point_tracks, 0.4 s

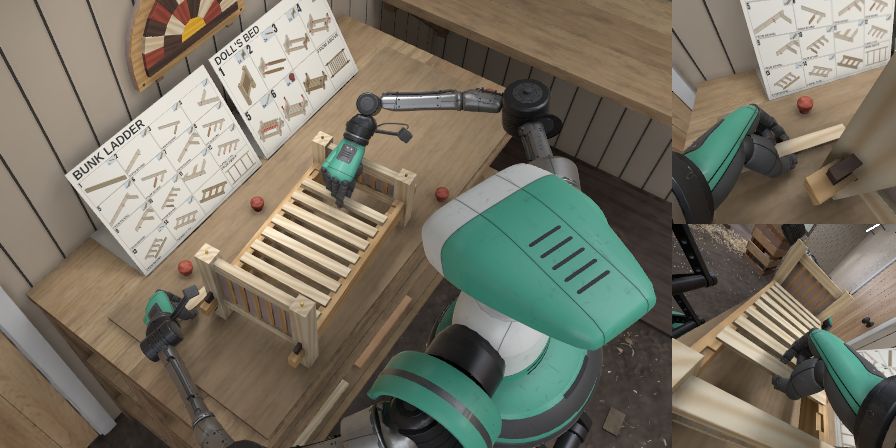R 18 -58 1505, -9 69 72, -49 60 -63, 9, tips 16 30 124, 15 64 126, 7 45 63, -10 43 56, -22 42 51. L -333 183 1455, 34 15 93, 77 53 -37, 13, tips 16 -25 125, 16 -63 126, 6 -43 74, -10 -41 66, -22 -39 60. Base. Camera 1320, 0 -58 -82
0: (348.2, 157.9, 1.418)
1: (346.0, 194.2, 1.514)
2: (339.8, 201.5, 1.495)
3: (0.016, 0.030, 0.124)
4: (0.015, 0.064, 0.126)
5: (0.007, 0.045, 0.063)
6: (-0.010, 0.043, 0.056)
7: (-0.022, 0.042, 0.051)
10: (152.3, 303.3, 1.344)
11: (189.9, 309.8, 1.449)
12: (179.8, 301.2, 1.461)
13: (0.016, -0.025, 0.125)
14: (0.016, -0.063, 0.126)
15: (0.006, -0.043, 0.074)
16: (-0.010, -0.041, 0.066)
17: (-0.022, -0.039, 0.060)
base: (0.000, 0.000, 0.000)

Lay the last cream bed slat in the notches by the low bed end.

0: (343.6, 162.8, 1.411)
1: (344.2, 195.5, 1.512)
2: (339.9, 201.3, 1.501)
3: (0.017, 0.040, 0.121)
4: (0.017, 0.049, 0.122)
5: (0.007, 0.044, 0.064)
10: (152.6, 303.6, 1.345)
11: (188.2, 308.4, 1.453)
12: (182.0, 303.3, 1.460)
13: (0.016, -0.034, 0.122)
14: (0.017, -0.053, 0.123)
15: (0.006, -0.043, 0.072)
16: (-0.010, -0.041, 0.064)
17: (-0.021, -0.039, 0.058)
base: (0.000, 0.000, -0.001)
